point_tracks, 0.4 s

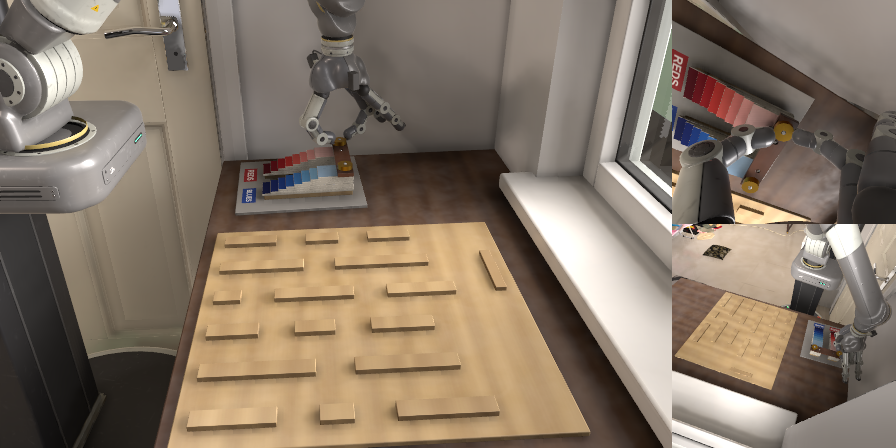R 7 -170 1247, 2 85 52, 86 -28 42, 20, tips 0 -23 158, 30 122 160, 0 20 161, -30 124 157. Camera 548, -2 -87 -50
0: (337.3, 79.7, 1.184)
1: (329.9, 140.2, 1.238)
2: (347.1, 135.7, 1.255)
3: (0.000, -0.023, 0.158)
4: (0.030, 0.122, 0.160)
5: (0.000, 0.020, 0.161)
6: (-0.030, 0.124, 0.157)

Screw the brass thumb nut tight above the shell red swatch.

0: (337.2, 80.0, 1.184)
1: (332.2, 138.1, 1.248)
2: (344.6, 138.4, 1.245)
3: (0.000, -0.017, 0.155)
4: (0.030, 0.111, 0.168)
5: (0.000, 0.009, 0.155)
6: (-0.030, 0.114, 0.166)
